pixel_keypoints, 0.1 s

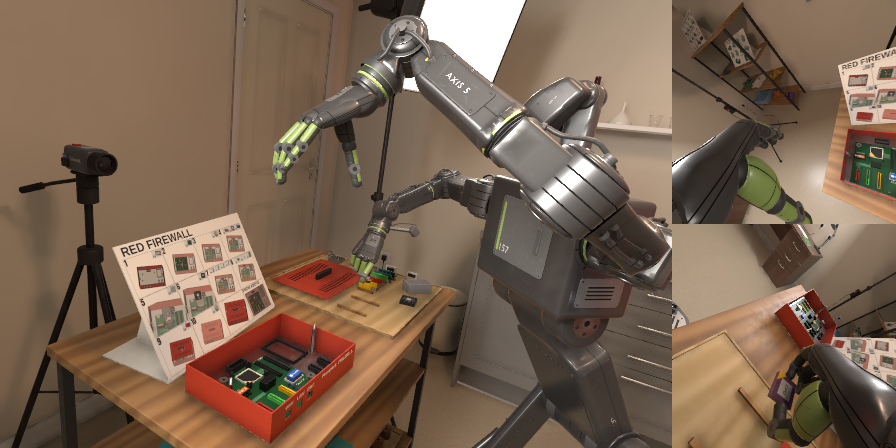R 82 166 1205, -27 92 29, -30 21 -93, 19, tips 17 23 106, 17 70 107, 6 44 68, -10 41 60, -22 40 55. L -24 -71 620, -11 96 25, 97 4 25, 96, tips 15 12 123, 21 -106 124, 4 -106 125, -13 -107 122, -28 -104 102. Base. Camera 568, 11 -96 -25

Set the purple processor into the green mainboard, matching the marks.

R528534458516589456514595461t500502499i500497499m500500500r500500500l500500500 L491305499519433499445425499 B500500500
